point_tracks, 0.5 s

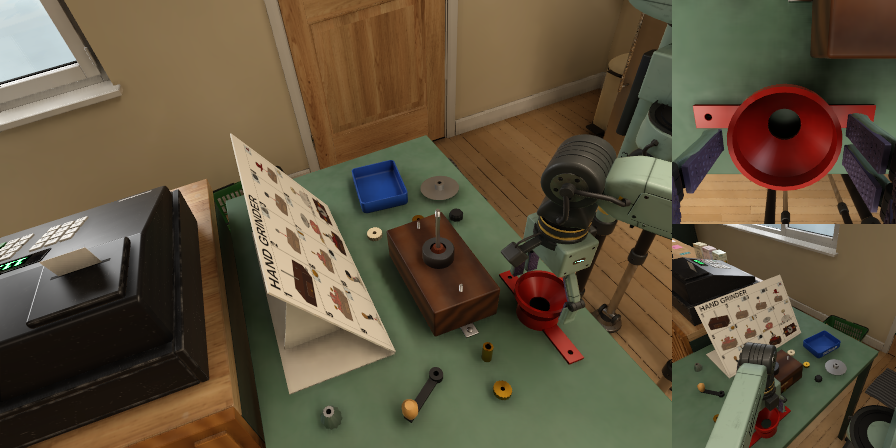R 339 108 682, 17 70 69, -28 -63 72, 96. Base. Camera 672, -17 -70 -69
0: (557.4, 239.7, 0.599)
1: (567.4, 318.0, 0.640)
2: (521.8, 264.6, 0.723)
base: (0.000, 0.000, 0.000)

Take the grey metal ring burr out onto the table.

0: (525.7, 195.9, 0.575)
1: (516.6, 282.7, 0.619)
2: (513.0, 226.7, 0.696)
